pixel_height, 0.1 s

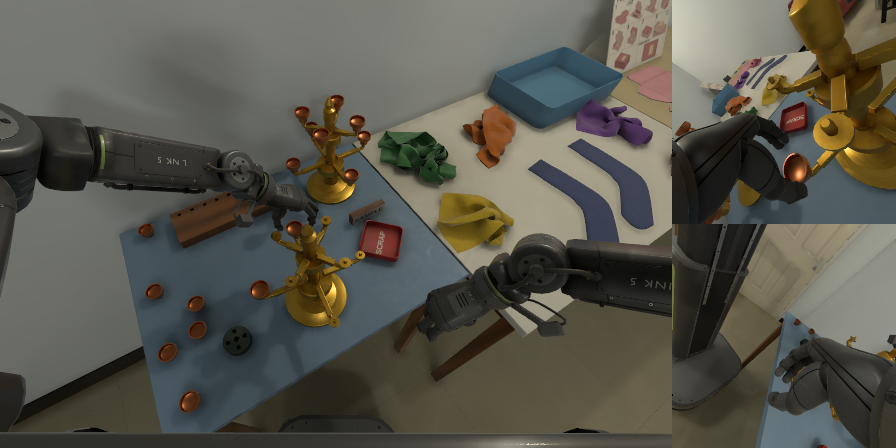R 181 549 166, 0 100 0, -97 0 -26, 20, tips 13 23 105, 20 56 105, 5 56 106, -8 34 55, -18 33 50. L -89 565 403, 0 100 1, -96 0 -28, 54, tips 13 -6 105, 20 -72 105, 6 -73 105, -8 -34 55, -18 -33 50. Base. Head 0 54. Camera 731, 0 81 58, 100 0 0

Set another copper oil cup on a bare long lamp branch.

R440329182500500500501t500500500i500500500m500500500r500500500l500500500 L282215195500497500499t500500500i500500500m500500500r500500499l500500499 B500500500 E501500
